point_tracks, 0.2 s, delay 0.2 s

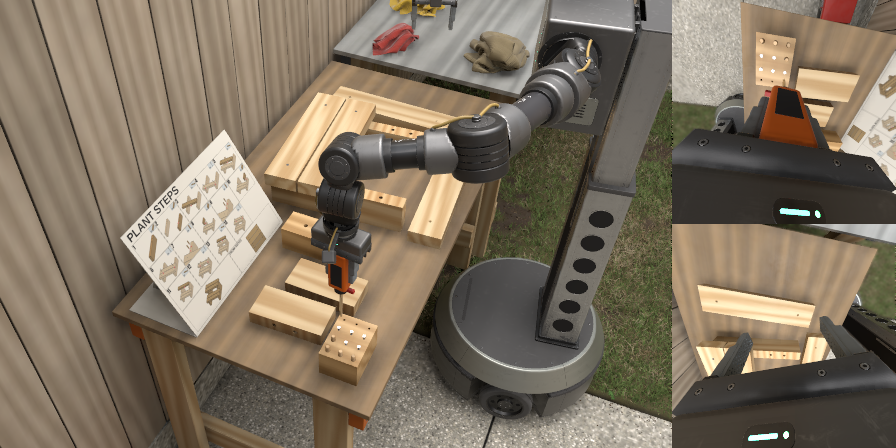R 278 -576 2058, 0 71 70, 100 3 -4, 95. L 10 98 1452, 0 71 70, -88 -34 35, 42. Base. Camera 1338, 0 -72 -70
0: (435.2, -15.8, 1.973)
1: (411.4, 23.2, 2.060)
2: (451.2, 24.0, 2.055)
10: (340.1, 229.7, 1.368)
11: (326.9, 265.6, 1.463)
12: (353.5, 276.5, 1.442)
base: (0.000, 0.000, 0.000)

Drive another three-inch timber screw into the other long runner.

0: (435.3, -15.7, 1.974)
1: (411.5, 23.2, 2.060)
2: (451.3, 24.1, 2.056)
10: (338.3, 237.2, 1.369)
11: (328.3, 274.3, 1.461)
12: (348.0, 282.5, 1.445)
